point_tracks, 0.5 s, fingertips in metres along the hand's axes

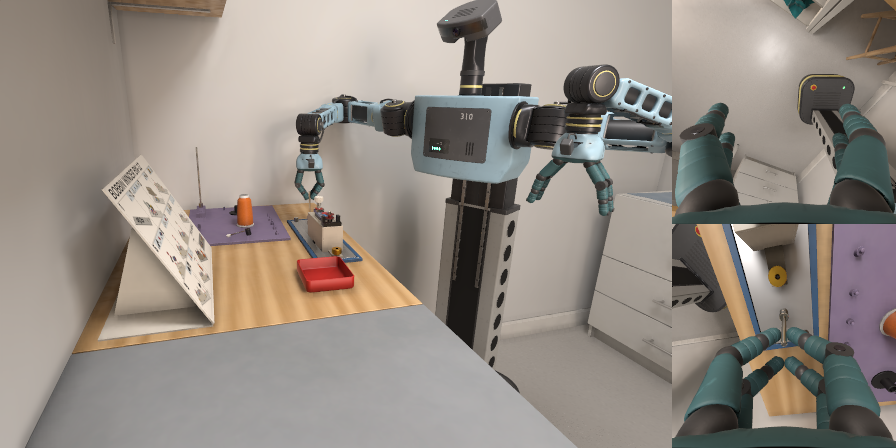R -87 -97 1346, -2 96 29, -99 3 -15, 5, tips 18 -10 131, 19 10 132, -19 8 131, -19 -8 131. L 465 -46 827, -2 96 29, -71 -22 67, 112, tips 19 66 131, 19 -66 131, -19 -66 131, -19 66 131. Base. Camera 406, 2 -96 -29
0: (308.2, 156.2, 1.311)
1: (311.9, 193.2, 1.348)
2: (304.4, 193.3, 1.344)
3 thumb: (0.018, -0.010, 0.131)
4 index: (0.019, 0.010, 0.132)
5 middle: (-0.019, 0.008, 0.131)
6 ring: (-0.019, -0.008, 0.131)
10: (579.3, 138.9, 0.792)
11: (534.0, 194.3, 0.871)
12: (605.9, 206.1, 0.783)
13 thumb: (0.019, 0.066, 0.131)
14 index: (0.019, -0.066, 0.131)
15 middle: (-0.019, -0.066, 0.131)
16 ring: (-0.019, 0.066, 0.131)
base: (0.000, 0.000, 0.000)

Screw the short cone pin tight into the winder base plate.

0: (314.0, 156.9, 1.301)
1: (315.0, 194.9, 1.327)
2: (313.0, 193.5, 1.345)
3 thumb: (0.018, -0.001, 0.127)
4 index: (0.019, -0.006, 0.124)
5 middle: (-0.019, -0.006, 0.124)
6 ring: (-0.019, 0.007, 0.124)
10: (579.4, 138.9, 0.792)
11: (534.0, 194.4, 0.871)
12: (605.9, 206.2, 0.783)
